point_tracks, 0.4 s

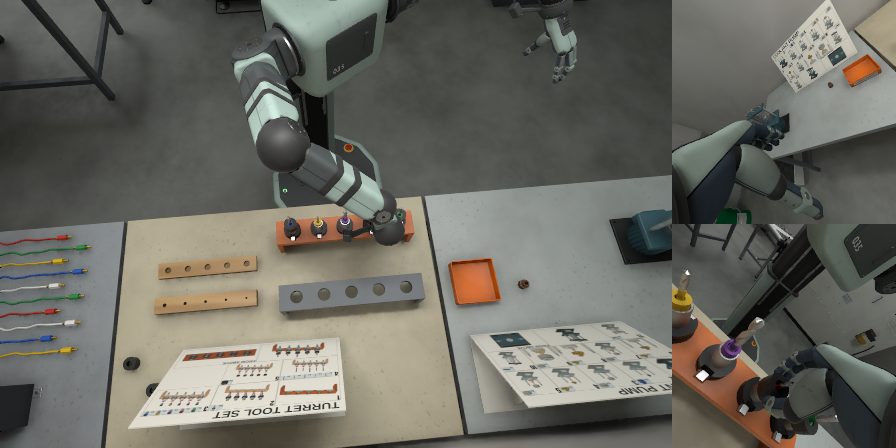R 96 -20 1000, 0 34 94, 0 -94 34, 27, tips 12 19 104, 20 59 105, 5 60 105, -9 36 46. L 491 -379 912, 0 34 94, -60 -75 27, 81, tips 13 10 103, 18 -89 104, 3 -89 105, -11 -90 102. Base. Camera 1087, 0 -34 -94
0: (376.3, 196.7, 0.887)
1: (372.0, 223.8, 0.991)
2: (371.3, 206.9, 1.008)
3: (0.012, 0.019, 0.104)
4: (0.020, 0.059, 0.105)
5: (0.005, 0.060, 0.105)
6: (-0.009, 0.036, 0.046)
10: (570.1, 22.3, 0.799)
11: (525.5, 50.9, 0.926)
12: (557.1, 77.8, 0.899)
13: (0.013, 0.010, 0.103)
14: (0.018, -0.089, 0.104)
15: (0.003, -0.089, 0.105)
16: (-0.011, -0.090, 0.102)
base: (0.000, 0.000, 0.000)

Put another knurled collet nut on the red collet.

0: (375.6, 196.4, 0.888)
1: (367.4, 219.5, 0.996)
2: (375.1, 210.6, 1.005)
3: (0.014, 0.032, 0.101)
4: (0.019, 0.053, 0.104)
5: (0.005, 0.055, 0.104)
10: (569.6, 22.4, 0.799)
11: (525.0, 50.9, 0.926)
12: (556.7, 77.8, 0.899)
